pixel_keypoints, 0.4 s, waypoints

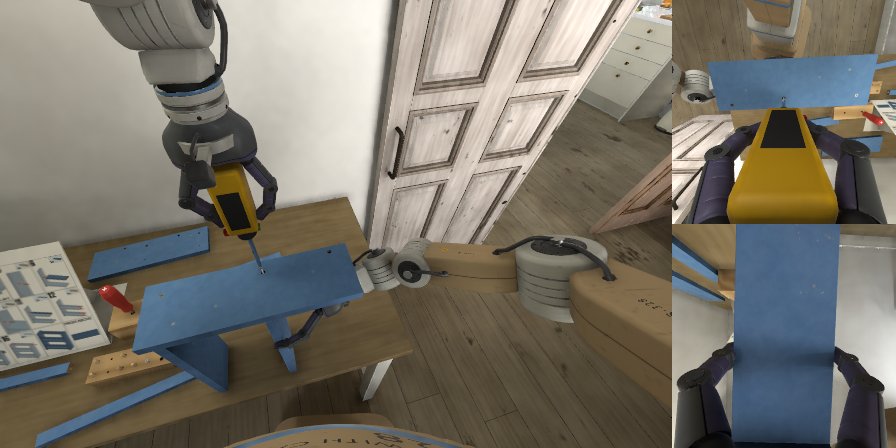R -120 185 558, -91 41 9, 27 72 -64, 103, tips 0 -60 146, 0 59 147. L -133 -12 380, 2 68 73, -97 20 -16, 34, tips 0 26 145, 0 -25 146. Base. Camera 766, 0 -66 -75

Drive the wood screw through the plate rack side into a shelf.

R493599499437598492444672510t500544496i500433484 L375385525390500523419492516t500463481i500551468 B500499499
